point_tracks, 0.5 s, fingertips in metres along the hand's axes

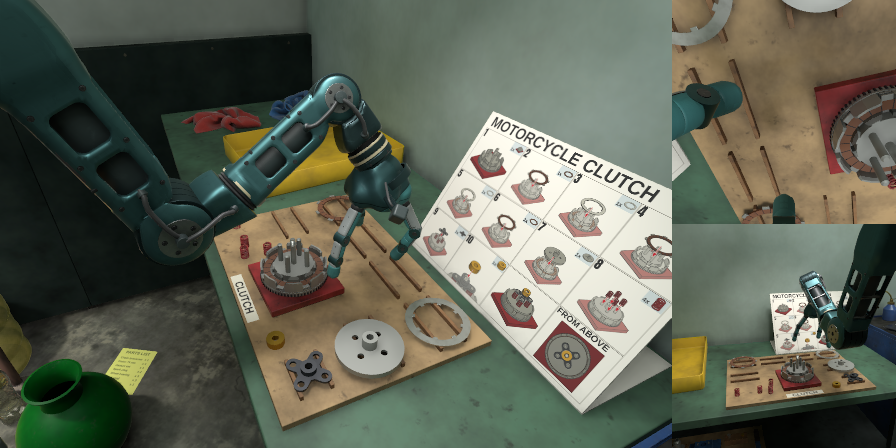R 59 38 682, -2 83 56, -95 -18 24, 121, tips 0 -38 152, 73 42 152, -73 42 152. Base. Camera 546, 1 -83 -56
0: (376.7, 180.9, 0.615)
1: (414.5, 254.9, 0.665)
2: (329.9, 238.0, 0.699)
3 thumb: (0.000, -0.038, 0.152)
4 index: (0.073, 0.042, 0.152)
5 middle: (-0.073, 0.042, 0.152)
base: (0.000, 0.000, 0.000)

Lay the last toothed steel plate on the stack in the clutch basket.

0: (450.3, 212.2, 0.594)
1: (484.4, 285.2, 0.645)
2: (393.5, 268.2, 0.677)
4 index: (0.072, 0.042, 0.153)
5 middle: (-0.073, 0.042, 0.153)
